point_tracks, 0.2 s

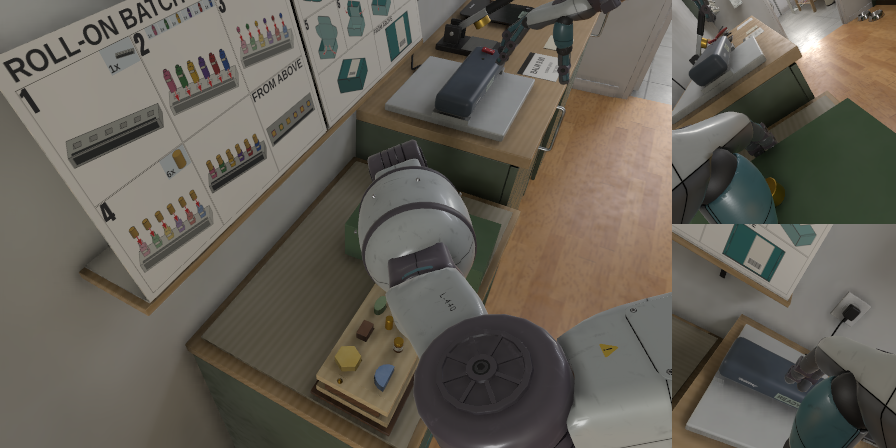R 437 -349 1047, -1 69 72, -78 -46 43, 119, tips 21 -14 152, 30 130 154, 6 130 155. L 179 8 969, 2 71 70, -47 63 -62, 119, tips 21 23 147, 30 -140 148, 6 -138 150. Camera 783, -2 -71 -70
0: (550.2, 10.4, 0.961)
1: (563.0, 75.6, 1.017)
2: (502.8, 56.0, 1.077)
3: (0.021, -0.014, 0.152)
4: (0.030, 0.130, 0.154)
5: (0.006, 0.130, 0.155)
10: (428.9, 181.7, 0.885)
11: (409.4, 249.3, 0.926)
12: (433.5, 206.2, 1.013)
13: (0.021, 0.023, 0.147)
14: (0.030, -0.140, 0.148)
15: (0.006, -0.138, 0.150)

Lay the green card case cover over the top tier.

0: (550.2, 10.4, 0.961)
1: (563.0, 75.6, 1.017)
2: (502.9, 56.0, 1.077)
10: (428.9, 181.9, 0.885)
11: (409.4, 249.4, 0.927)
12: (433.5, 206.3, 1.013)
13: (0.021, 0.006, 0.151)
14: (0.030, -0.129, 0.151)
15: (0.006, -0.131, 0.151)
